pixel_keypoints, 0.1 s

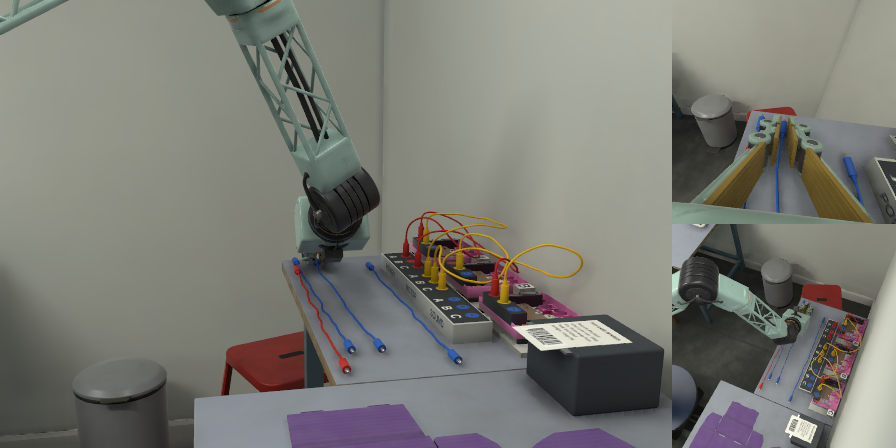R -38 61 1400, -15 30 94, 99 -4 17, 10. Base. Camera 385, 0 -98 -21

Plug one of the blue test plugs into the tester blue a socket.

R488518500476543500485542499 B500500500
